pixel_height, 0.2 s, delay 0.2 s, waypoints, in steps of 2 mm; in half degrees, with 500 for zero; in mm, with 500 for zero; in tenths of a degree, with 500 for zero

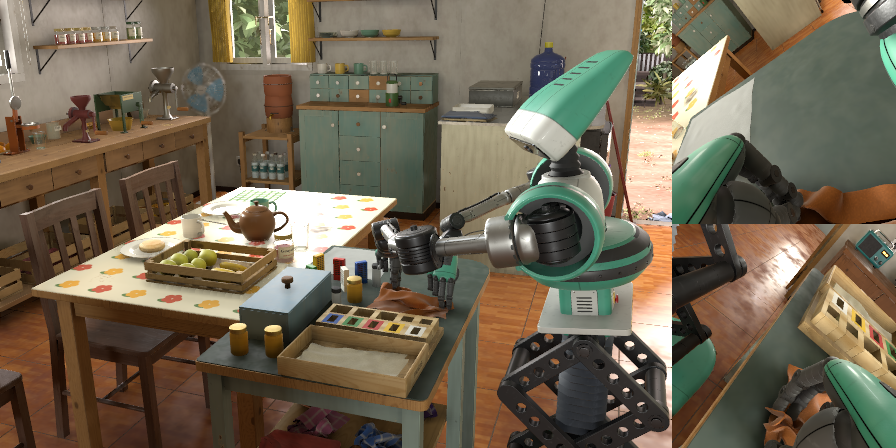R 291 779 1790, -1 100 0, -34 0 -94, 25, tips 14 28 124, 23 67 124, 5 69 124, -10 40 66, -22 39 60. L 152 756 1883, 1 100 0, -16 0 -99, 0, tips 15 -40 124, 24 -47 125, 6 -49 126, -10 -43 56, -22 -42 51. Base. Camera 1594, -1 29 96, 100 2 0

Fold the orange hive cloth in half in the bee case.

R447301406500502500529t502485500i500519501m501516501r500501499l500500499 L394282418t505464480i494516492m497519488r500501500l500500500 B500499500
